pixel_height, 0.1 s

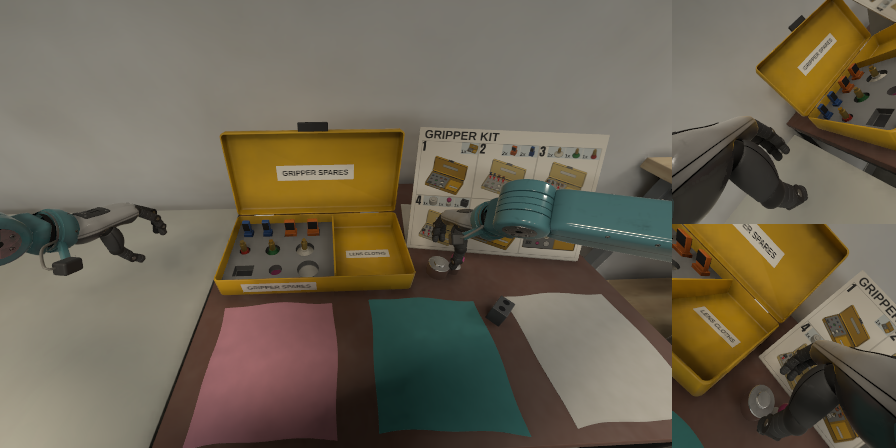R 243 420 391, 1 100 0, -9 0 100, 66, tips 15 6 124, 21 87 125, 4 87 125. L -387 380 374, 7 96 26, -26 27 -93, 50, tips 15 -14 125, 21 -79 126, 4 -80 126. Base. Head -14 41. Camera 498, 0 66 75, 100 0 0

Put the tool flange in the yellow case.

R444250073500500500501t500499500i500500500m500500500 L148242117500500500499t499500500i500500500m500500500 B500500500 E499500
